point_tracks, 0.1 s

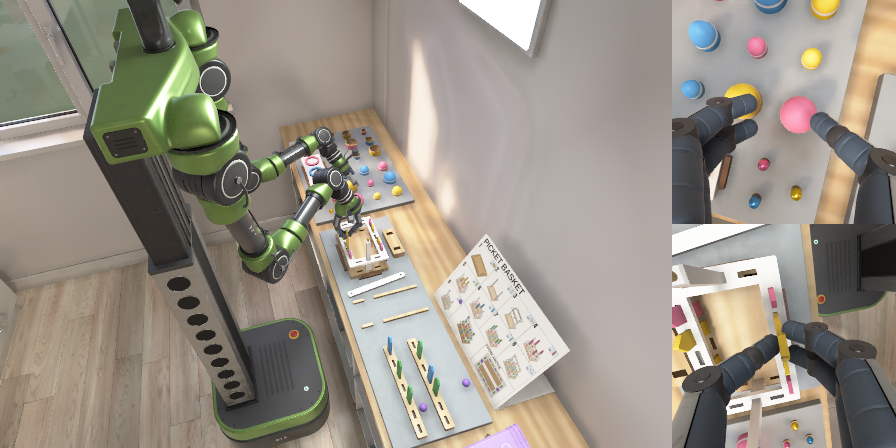R 37 31 1545, -3 79 61, -98 8 -16, 1, tips 0 -11 145, 12 7 147, -12 8 146. L 69 -185 1808, 44 38 81, 41 72 -56, 43, tips 0 31 145, 12 -30 146, -12 -29 146. Base. Camera 2070, -7 -70 -71
0: (347.3, 203.7, 1.472)
1: (348.6, 231.8, 1.547)
2: (342.6, 232.3, 1.543)
3: (0.000, -0.011, 0.145)
4: (0.012, 0.007, 0.147)
5: (-0.012, 0.008, 0.146)
10: (339.1, 163.0, 1.711)
11: (355.3, 182.7, 1.790)
12: (348.6, 172.4, 1.826)
13: (0.000, 0.031, 0.145)
14: (0.012, -0.030, 0.146)
15: (-0.012, -0.029, 0.146)
base: (0.000, 0.000, 0.000)

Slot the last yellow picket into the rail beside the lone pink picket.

0: (347.6, 207.8, 1.486)
1: (348.6, 235.5, 1.560)
2: (343.0, 236.0, 1.557)
3: (0.000, -0.001, 0.141)
4: (0.012, -0.001, 0.143)
5: (-0.012, 0.001, 0.143)
10: (339.1, 163.0, 1.710)
11: (355.4, 182.8, 1.790)
12: (348.6, 172.4, 1.826)
